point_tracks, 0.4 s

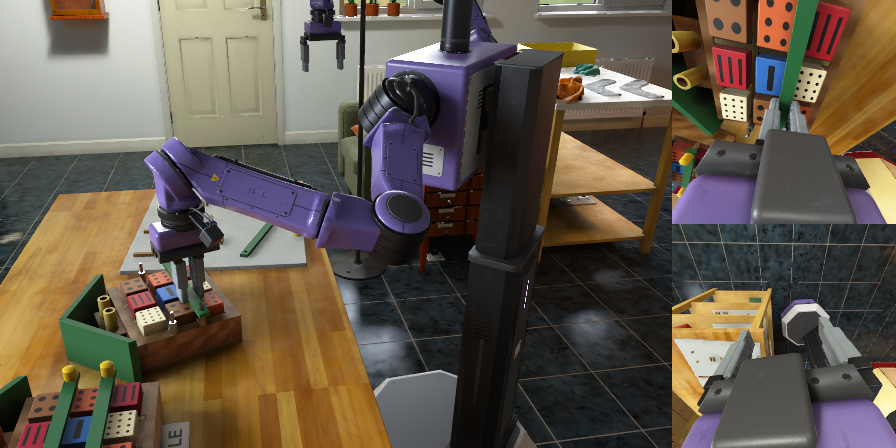R -37 -451 1724, 0 91 42, 94 -15 32, 94. L -235 108 975, -1 91 42, 86 -21 47, 15. Base. Camera 596, 0 -91 -42
0: (321.8, 20.9, 1.673)
1: (303.0, 66.2, 1.705)
2: (340.6, 63.8, 1.742)
10: (181.9, 222.6, 0.924)
11: (199.9, 287.1, 0.983)
12: (178.6, 292.9, 0.967)
base: (0.000, 0.000, 0.000)

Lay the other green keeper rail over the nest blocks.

0: (321.7, 20.9, 1.673)
1: (303.0, 66.2, 1.705)
2: (340.6, 63.8, 1.742)
10: (181.8, 221.5, 0.924)
11: (204.2, 284.9, 0.986)
12: (174.0, 293.1, 0.963)
